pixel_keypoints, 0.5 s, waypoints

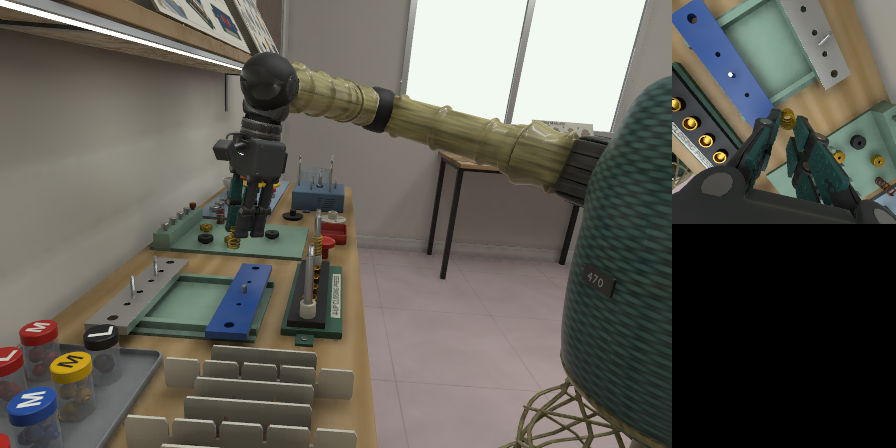R -152 0 680, -22 94 28, -64 -35 68, 19. Base. Camera 315, 7 -95 -30

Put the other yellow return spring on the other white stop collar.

R455338330461469357440463333 B500500500
